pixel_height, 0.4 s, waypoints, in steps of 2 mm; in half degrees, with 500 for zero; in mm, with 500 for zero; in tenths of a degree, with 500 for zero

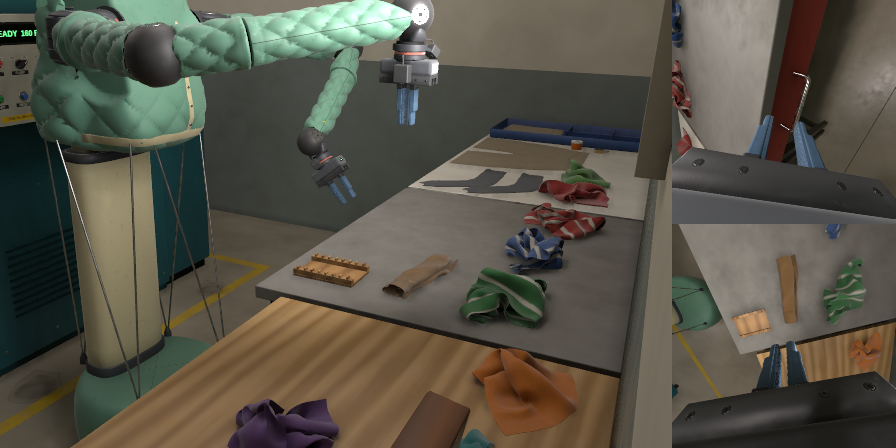R 152 218 1340, 1 100 0, 88 0 -47, 9. L 46 561 1918, 56 77 -29, -69 63 35, 30. Base. Camera 1393, 1 32 95, 100 -2 0

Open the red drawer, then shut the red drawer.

R406118587500500501501 L348213388499500499500 B500500500
